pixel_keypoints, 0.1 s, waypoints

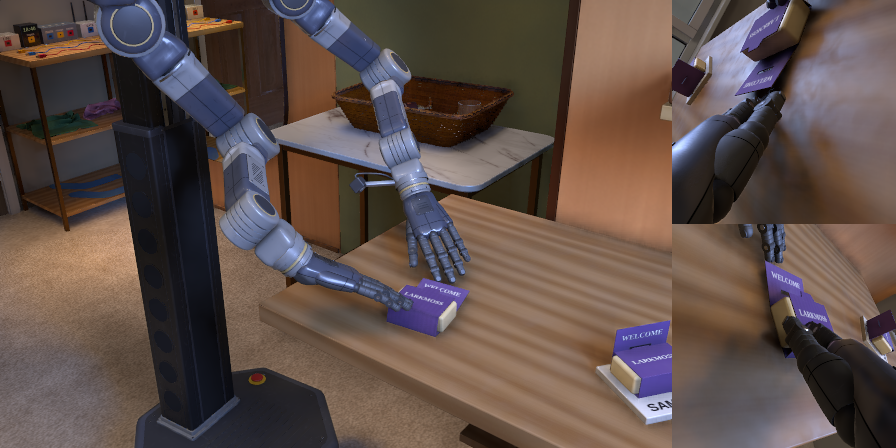R 14 163 1105, 17 95 27, 96 -21 15, 30, tips 55 104 75, 27 143 97, 5 154 102, -18 145 97, -40 123 85. L 178 81 1326, 22 90 37, -19 -33 92, 29, tips 56 -104 74, 27 -143 97, 5 -154 102, -18 -145 98, -40 -121 88. Base. Camera 624, -3 -91 -42

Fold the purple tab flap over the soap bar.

R494550497492660497519650496t500500500i500495504m499497503r500500500l500500500 L580477500588556498594568502t500500500i500500500r500500500l499498497 B500500500
